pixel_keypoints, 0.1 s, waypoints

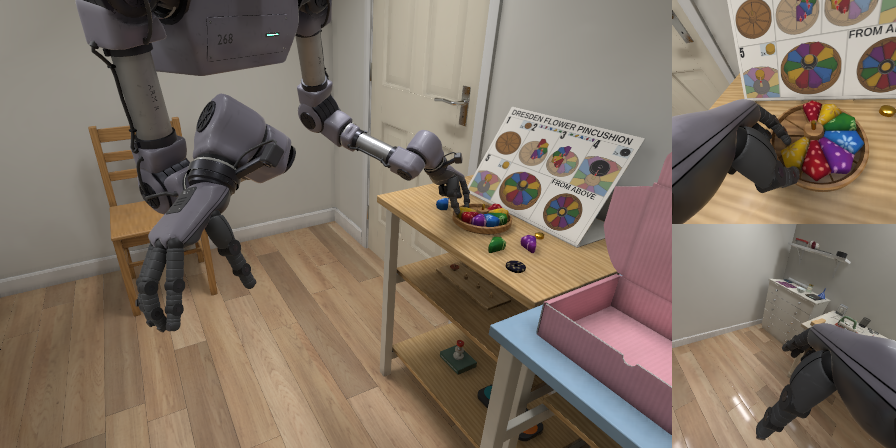R -150 89 520, 23 96 16, -61 27 -75, 96, tips 15 -12 123, 26 105 124, 5 106 125, -16 106 122, -40 102 103. L 356 -49 1241, 27 95 16, -58 30 -76, 21, tips 14 -22 124, 23 -70 126, 5 -45 63, -12 -42 56, -28 -40 52. Base. Camera 566, -1 -89 -45

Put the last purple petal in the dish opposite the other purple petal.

R346464500 L623400473630466471636459477t501505500i501493500m500502509r500502508l500502506 B500500500
